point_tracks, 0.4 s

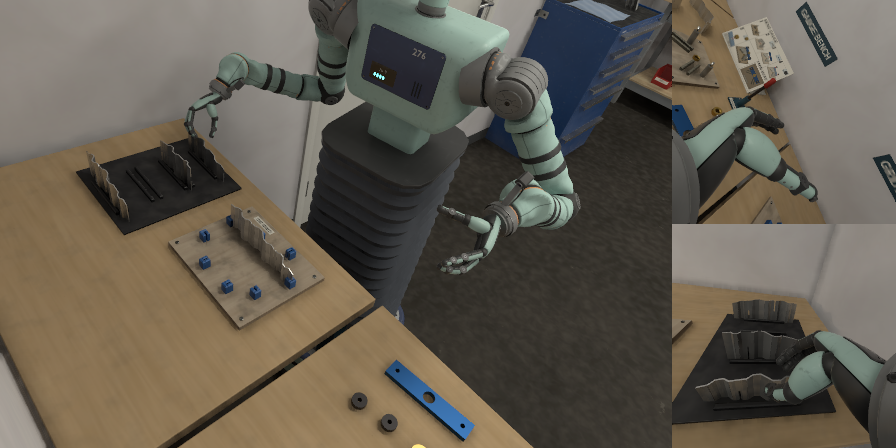R -360 -245 1307, 2 99 17, -95 7 -30, 29, tips 13 19 104, 18 61 105, 4 61 105. L 181 21 806, -97 -13 -22, 3 -92 40, 81, tips 13 10 103, 18 -89 104, 3 -89 105. Base. Camera 854, 17 -72 -68
0: (199.3, 87.2, 1.286)
1: (211.7, 132.7, 1.314)
2: (192.9, 133.0, 1.299)
3: (0.013, 0.019, 0.104)
4: (0.018, 0.061, 0.105)
5: (0.004, 0.061, 0.105)
10: (506.9, 244.1, 0.832)
11: (441.5, 208.4, 0.826)
12: (444.9, 264.1, 0.786)
13: (0.013, 0.010, 0.103)
14: (0.018, -0.089, 0.104)
15: (0.003, -0.089, 0.105)
base: (0.000, 0.000, 0.000)

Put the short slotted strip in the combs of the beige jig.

0: (199.8, 100.5, 1.299)
1: (208.6, 145.4, 1.324)
2: (196.8, 145.7, 1.315)
3: (0.013, 0.027, 0.105)
4: (0.018, 0.051, 0.105)
5: (0.004, 0.051, 0.105)
10: (506.9, 244.2, 0.832)
11: (441.4, 208.4, 0.826)
12: (444.9, 264.2, 0.786)
